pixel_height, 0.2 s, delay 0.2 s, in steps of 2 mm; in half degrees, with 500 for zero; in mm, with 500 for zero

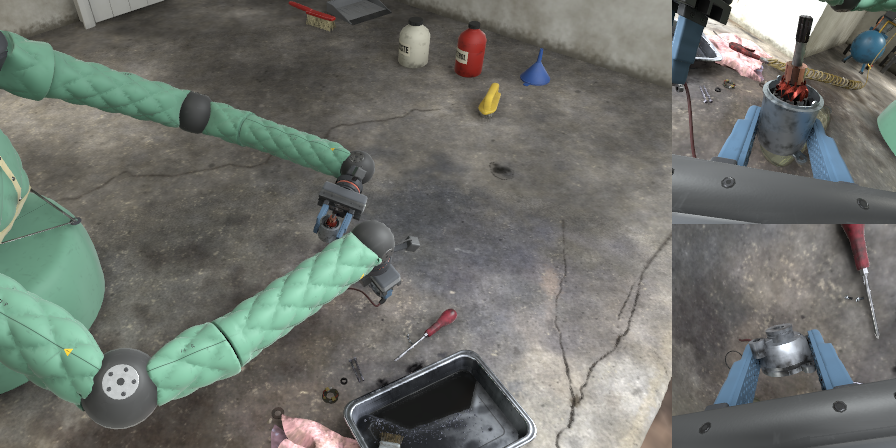R 76 948 856, 11 93 34, 56 22 -80, 47. L -38 902 982, -36 22 -91, -92 -22 31, 45. Camera 1093, -1 67 75, 100 2 0

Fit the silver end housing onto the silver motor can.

R386268084530500483490 L337231091496501516490
